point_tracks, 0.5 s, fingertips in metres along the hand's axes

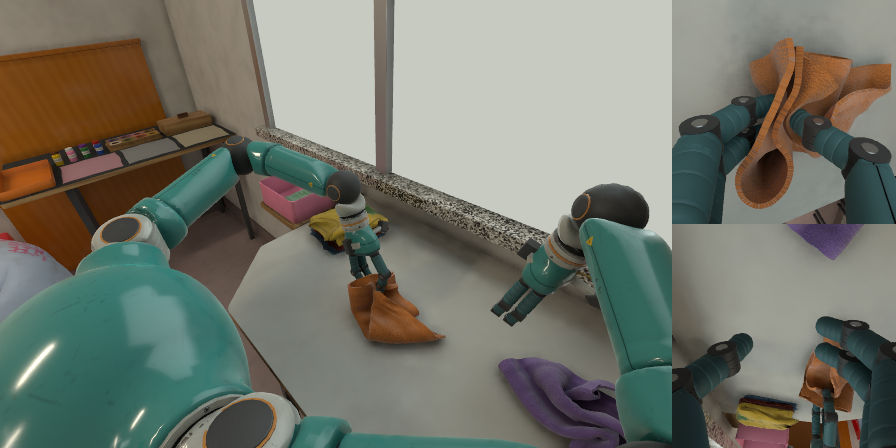R 310 133 590, -9 62 78, -69 53 -50, 49, tips 0 -33 145, 12 32 146, -12 33 146. L 89 140 747, 32 91 26, 56 4 -83, 4, tips 0 11 144, 12 -10 146, -12 -10 145. Base. Camera 598, -8 -83 -56
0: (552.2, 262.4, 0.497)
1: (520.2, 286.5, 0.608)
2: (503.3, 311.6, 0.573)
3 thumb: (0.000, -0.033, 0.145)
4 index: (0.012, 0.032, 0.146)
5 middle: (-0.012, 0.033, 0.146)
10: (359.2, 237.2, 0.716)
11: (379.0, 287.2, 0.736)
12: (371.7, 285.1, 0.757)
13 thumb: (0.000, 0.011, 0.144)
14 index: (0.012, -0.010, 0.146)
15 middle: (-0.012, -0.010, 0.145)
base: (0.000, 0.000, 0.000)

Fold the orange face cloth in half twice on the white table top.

0: (552.2, 262.3, 0.497)
1: (520.2, 286.4, 0.607)
2: (503.3, 311.7, 0.573)
5 middle: (-0.012, 0.033, 0.147)
10: (346.2, 237.3, 0.758)
11: (367.1, 284.7, 0.773)
12: (361.8, 283.5, 0.790)
13 thumb: (0.000, 0.001, 0.140)
14 index: (0.012, -0.002, 0.143)
15 middle: (-0.012, -0.005, 0.143)
